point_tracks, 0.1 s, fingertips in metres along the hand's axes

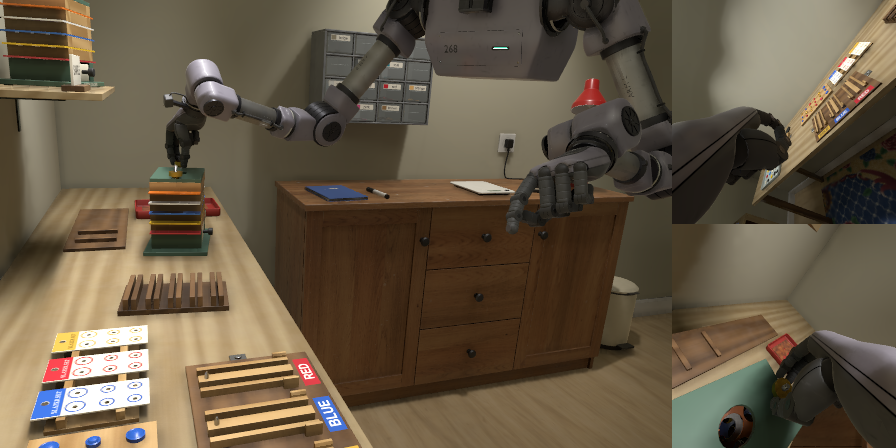R -383 -155 1295, -6 96 26, -64 -24 73, 26, tips 13 26 124, 22 66 125, 5 67 125, -12 42 57, -28 40 51. L 274 20 674, -15 95 -28, 80 28 52, 0, tips 32 -78 94, 26 -110 121, 5 -40 64, -11 -38 59, -27 -36 54. Base. Camera 396, 5 -97 -26
0: (177.7, 109.7, 1.264)
1: (182.4, 161.1, 1.278)
2: (174.4, 158.3, 1.312)
3 thumb: (0.013, 0.026, 0.124)
4 index: (0.022, 0.066, 0.125)
5 middle: (0.005, 0.067, 0.125)
6 ring: (-0.012, 0.042, 0.057)
7 little: (-0.028, 0.040, 0.051)
10: (553.5, 152.3, 0.707)
11: (554.8, 240.4, 0.679)
12: (545.6, 236.3, 0.668)
13 thumb: (0.032, -0.078, 0.094)
14 index: (0.026, -0.110, 0.121)
15 middle: (0.005, -0.040, 0.064)
16 ring: (-0.011, -0.038, 0.059)
17 little: (-0.027, -0.036, 0.054)
base: (0.000, 0.000, 0.000)

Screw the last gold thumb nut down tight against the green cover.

0: (177.3, 109.6, 1.264)
1: (183.3, 161.1, 1.277)
2: (173.6, 158.3, 1.312)
3 thumb: (0.014, 0.024, 0.124)
4 index: (0.022, 0.067, 0.125)
5 middle: (0.005, 0.068, 0.125)
7 little: (-0.027, 0.039, 0.052)
10: (553.5, 152.2, 0.707)
11: (554.8, 240.3, 0.679)
12: (545.5, 236.2, 0.668)
14 index: (0.027, -0.110, 0.121)
15 middle: (0.005, -0.040, 0.065)
